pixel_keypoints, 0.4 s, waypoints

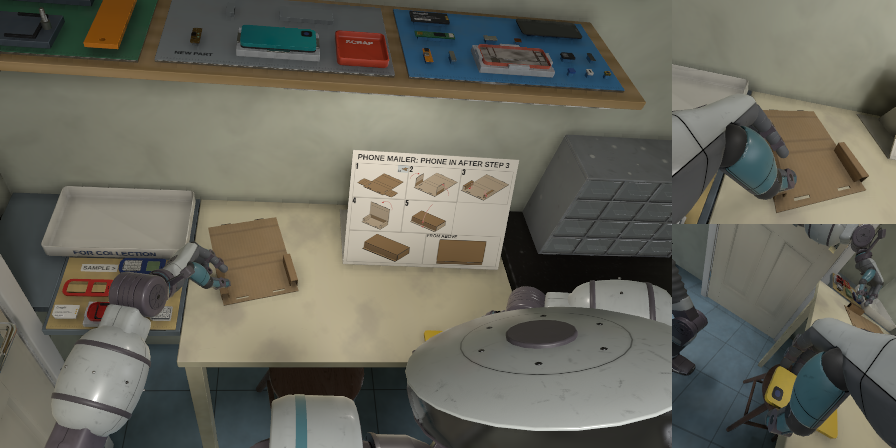R 246 333 1220, -11 64 76, -99 -3 -12, 66, tips 21 15 153, 30 102 154, 6 101 154. L -269 120 1261, 59 37 72, 29 73 -61, 9, tips 22 -37 153, 24 -79 155, 9 -54 93. Base. Camera 1122, 11 -65 -75

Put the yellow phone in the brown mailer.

R621679500622716499590716500t500505500i500495500m500495500 L345550500387580501385569498t500500500i500500500m500500500 B500500500
